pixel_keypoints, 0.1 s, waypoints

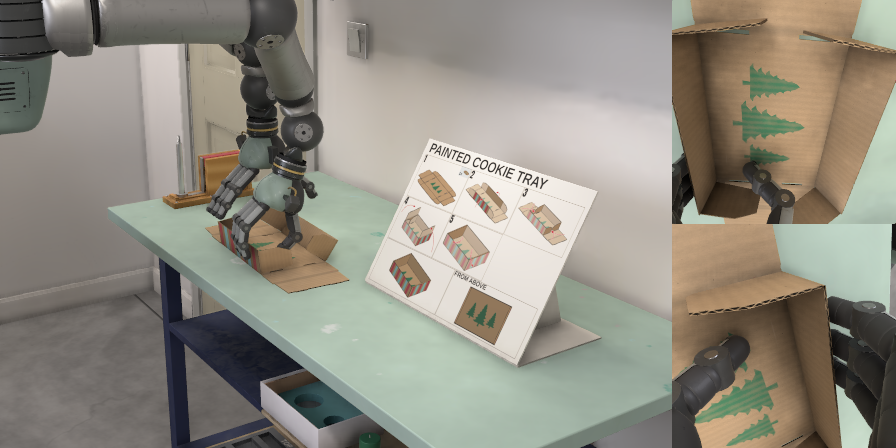R -137 49 1712, -33 93 18, -88 -23 -43, 47, tips 0 -33 144, 23 32 147, 0 32 147, -23 33 147. L -136 -30 1810, 1 95 32, 87 -17 46, 126, tips 0 102 125, 23 -102 129, 0 -103 129, -23 -102 129. Base. Camera 628, 0 -95 -32

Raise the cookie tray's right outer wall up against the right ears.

R445454501444552503403537499t500485502i500499500m500500500r500499500 L427413506462493506394511506t500500500i500500500m500500500r500500500 B500500500
